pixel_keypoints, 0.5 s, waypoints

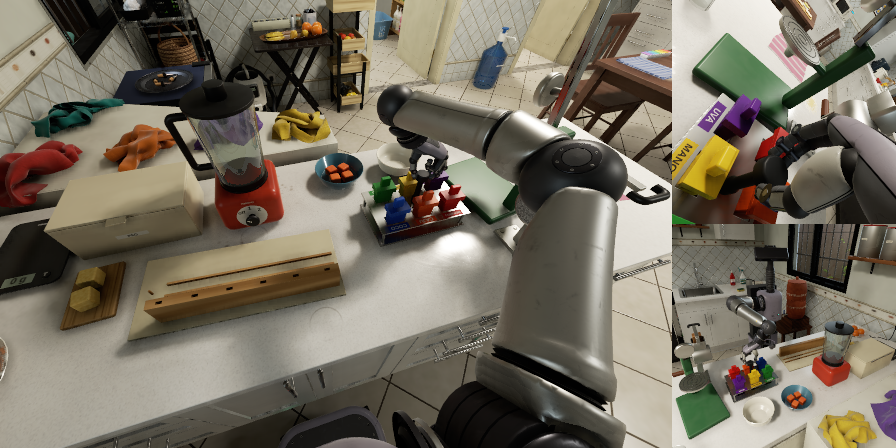R 209 -119 634, 2 63 77, 100 -6 3, 24, tips 12 19 104, 21 55 105, 5 55 105, -8 36 47. Base. Head -16 50. Camera 564, 0 -64 -77

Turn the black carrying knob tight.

R599355500579425501591424497t503509498i498493498m500493497r500501500 B500500500
